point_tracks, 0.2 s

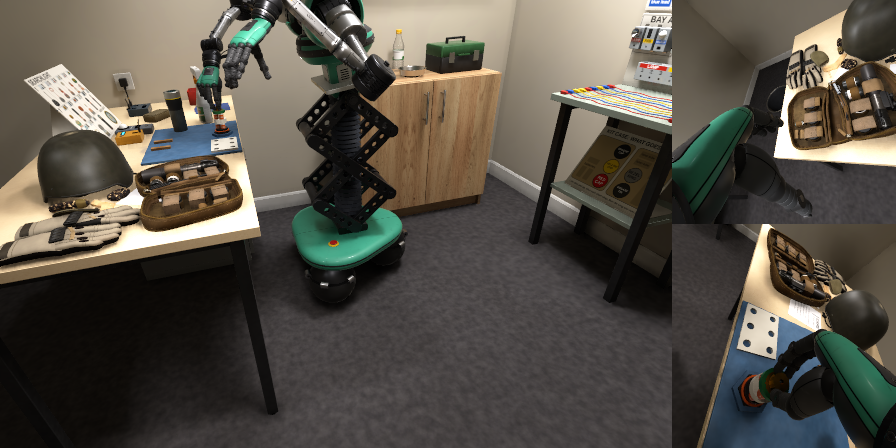R -442 -442 1460, 5 86 51, -5 51 -86, 19, tips 14 29 124, 24 62 125, 6 63 125, -10 42 56, -22 42 51. L -220 -368 989, 5 87 50, 69 -39 61, 96, tips 15 12 123, 21 -106 124, 4 -106 125, -12 -107 122, -28 -104 102. Base. Camera 1207, -5 -86 -51
0: (209.9, 70.7, 1.399)
1: (218.5, 103.4, 1.477)
2: (215.2, 106.0, 1.443)
3: (0.014, 0.029, 0.124)
4: (0.024, 0.062, 0.125)
5: (0.006, 0.063, 0.125)
6: (-0.010, 0.042, 0.056)
7: (-0.022, 0.042, 0.051)
10: (239.9, 24.7, 0.929)
11: (266.2, 74.1, 1.025)
12: (228.5, 81.6, 0.954)
13: (0.015, 0.012, 0.123)
14: (0.021, -0.106, 0.124)
15: (0.004, -0.106, 0.125)
16: (-0.012, -0.107, 0.122)
17: (-0.028, -0.104, 0.102)
base: (0.000, 0.000, 0.000)

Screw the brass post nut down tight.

0: (210.6, 70.7, 1.399)
1: (219.3, 103.9, 1.469)
2: (215.7, 105.5, 1.450)
3: (0.017, 0.041, 0.121)
4: (0.023, 0.057, 0.123)
5: (0.006, 0.057, 0.123)
6: (-0.011, 0.043, 0.056)
7: (-0.021, 0.042, 0.051)
10: (240.0, 24.9, 0.930)
11: (266.3, 74.2, 1.025)
12: (228.6, 81.8, 0.954)
